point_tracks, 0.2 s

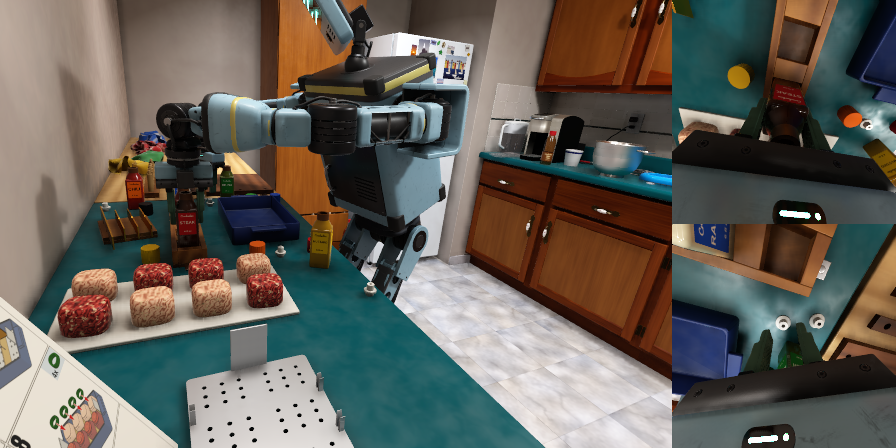R -420 -120 1229, -9 94 32, -80 -26 53, 34. L -330 -14 826, -8 94 33, 91 -7 40, 44. Base. Camera 378, 7 -94 -32
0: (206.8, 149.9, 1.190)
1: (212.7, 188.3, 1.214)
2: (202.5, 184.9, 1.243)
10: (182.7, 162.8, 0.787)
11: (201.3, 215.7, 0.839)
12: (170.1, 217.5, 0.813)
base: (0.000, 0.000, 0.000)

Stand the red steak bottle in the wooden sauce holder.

0: (206.8, 149.9, 1.190)
1: (212.8, 188.2, 1.214)
2: (202.6, 184.8, 1.243)
10: (183.2, 171.1, 0.792)
11: (200.2, 223.3, 0.844)
12: (172.0, 225.1, 0.820)
